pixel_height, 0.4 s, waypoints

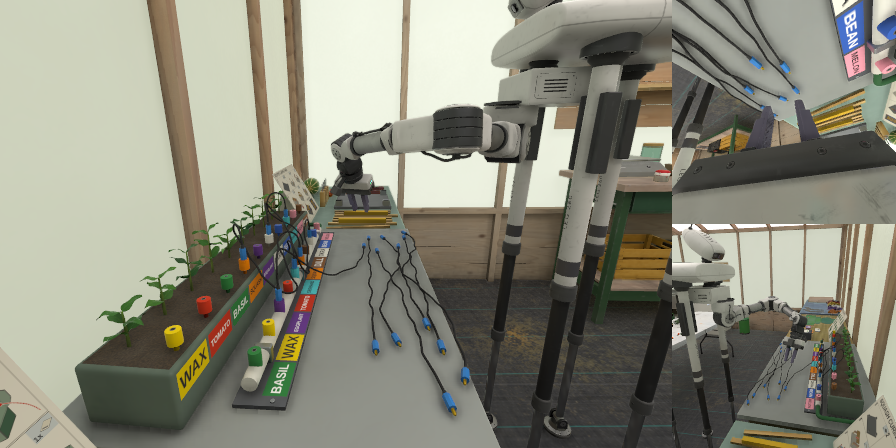R 75 255 1052, 22 88 42, -89 1 45, 30. Base. Camera 413, -1 28 96, 100 2 0

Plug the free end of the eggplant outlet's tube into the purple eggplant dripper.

R363229069526466493516
